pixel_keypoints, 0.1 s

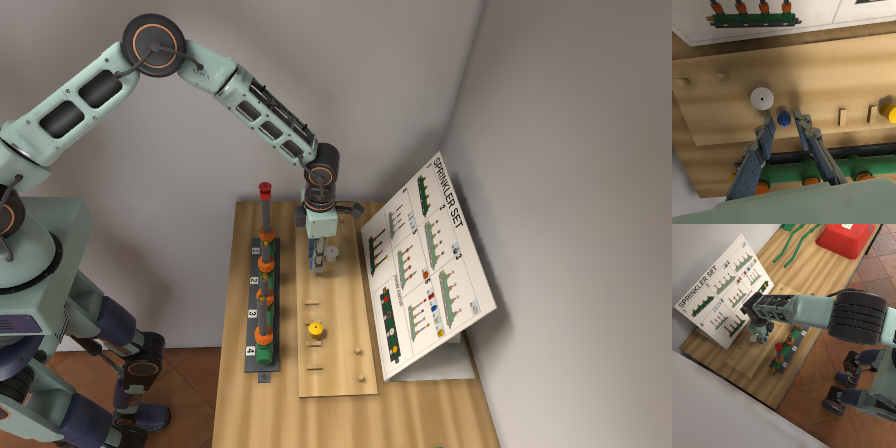R -49 80 1120, -8 69 72, 23 72 -66, 35. Base. Camera 912, 8 -69 -72

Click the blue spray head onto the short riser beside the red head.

R481499503476538503481563503 B500500500
